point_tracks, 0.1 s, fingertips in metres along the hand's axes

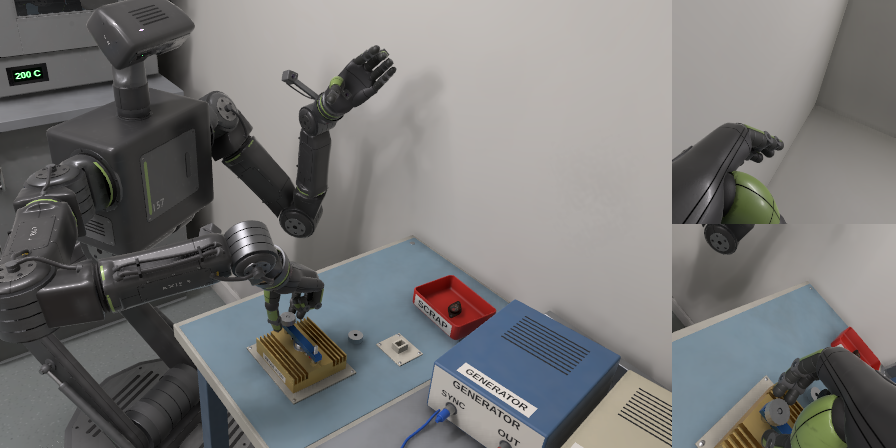R -81 155 1055, -6 85 52, 59 -39 70, 33, tips 15 23 125, 24 71 125, 7 71 126, -10 40 66, -21 39 60. L 33 -267 1136, 5 22 -97, -70 70 12, 96, tips 15 12 123, 21 -106 124, 4 -106 125, -13 -107 122, -28 -104 102. Base. Camera 756, 5 -85 -52
0: (288.3, 256.7, 0.992)
1: (276.2, 323.6, 1.036)
2: (296.6, 308.0, 1.073)
3 thumb: (0.015, 0.023, 0.125)
4 index: (0.024, 0.071, 0.125)
5 middle: (0.007, 0.071, 0.126)
6 ring: (-0.010, 0.040, 0.066)
7 little: (-0.021, 0.039, 0.060)
10: (348.9, 75.7, 1.253)
11: (330.9, 98.3, 1.143)
12: (376.5, 51.5, 1.129)
13 thumb: (0.015, 0.012, 0.123)
14 index: (0.021, -0.106, 0.124)
15 middle: (0.004, -0.106, 0.125)
16 ring: (-0.013, -0.107, 0.122)
17 little: (-0.028, -0.104, 0.102)
base: (0.000, 0.000, 0.000)

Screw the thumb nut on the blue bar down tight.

0: (288.3, 255.9, 0.993)
1: (284.0, 324.2, 1.035)
2: (290.3, 306.4, 1.075)
3 thumb: (0.015, 0.027, 0.125)
4 index: (0.024, 0.068, 0.125)
5 middle: (0.007, 0.066, 0.126)
7 little: (-0.022, 0.039, 0.059)
10: (349.1, 75.6, 1.253)
11: (331.0, 98.1, 1.143)
12: (376.6, 51.3, 1.129)
